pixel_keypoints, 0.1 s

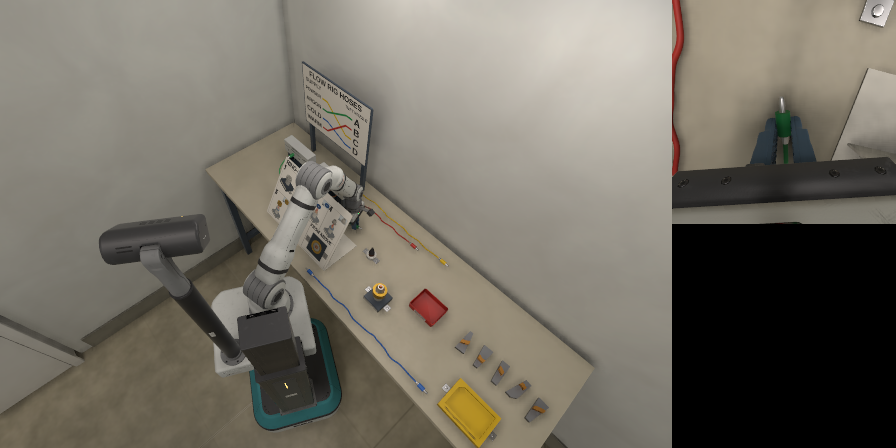R 89 6 1624, 9 61 79, -50 71 -50, 14. Base. Camera 2195, 1 -57 -82

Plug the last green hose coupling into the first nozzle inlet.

R517473498520496496517501501 B500500500
